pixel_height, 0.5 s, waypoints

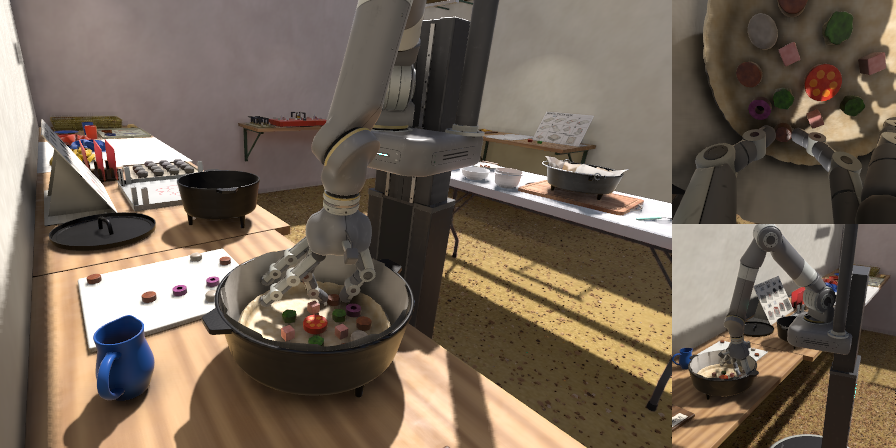R 13 369 615, -2 99 12, -99 -1 -15, 21, tips 0 -24 176, 30 124 157, 0 20 178, -30 124 157. Base. Camera 439, 2 35 94, 100 -5 0

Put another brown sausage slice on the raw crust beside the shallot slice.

R332292069500500501496t500501499i500492507m500497499r500493506 B500500500
